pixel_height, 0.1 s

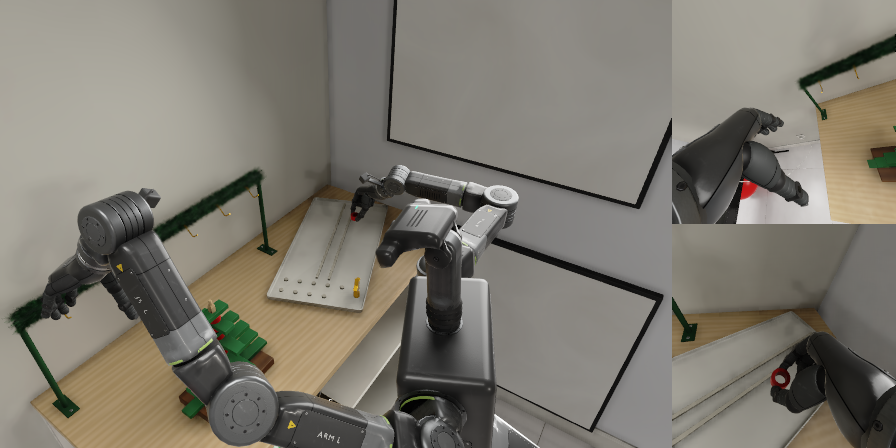R 51 899 1319, -40 91 -14, -34 0 94, 14, tips 15 26 124, 16 65 125, 7 45 62, -10 42 56, -22 42 51. L -395 552 550, 0 100 0, 98 0 -21, 96, tips 15 12 123, 21 -106 124, 4 -106 125, -13 -107 122, -28 -104 102. Base. Camera 1031, -1 58 82, 100 2 0

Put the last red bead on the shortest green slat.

R345217152499489501486t501511498i501489497m500500500r500499500l500500500 L098307479 B500500500
